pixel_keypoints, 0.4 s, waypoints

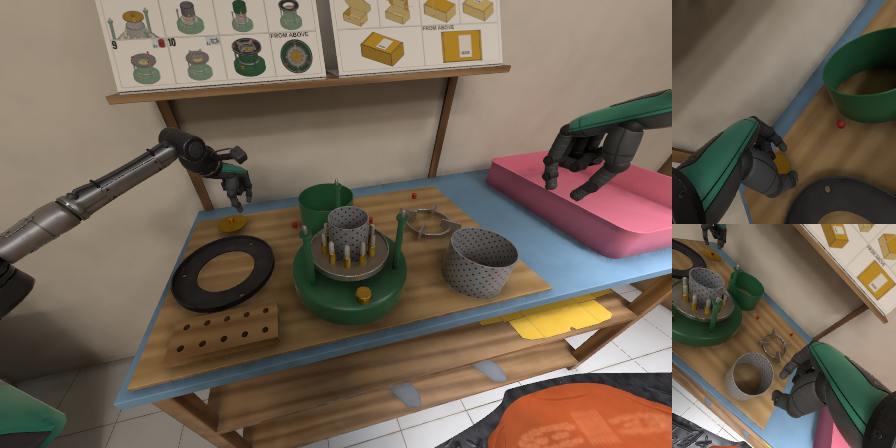R 346 -57 358, 4 80 60, -38 -54 75, 9, tips 15 30 124, 15 64 126, 7 44 74, -10 40 66, -22 39 59. L -253 -59 655, 5 80 60, -18 59 -78, 20, tips 15 -23 124, 15 -72 126, 6 -44 74, -10 -40 66, -22 -39 60. Base. Head 17 29. Camera 462, -4 -80 -60

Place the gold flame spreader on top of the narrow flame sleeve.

R781310500736448505719438496t500500500i500499500m500500500r500500500l500500500 L378424619387485606396471609t500500500i500500500m500500500r500500500l500500500 B500500500
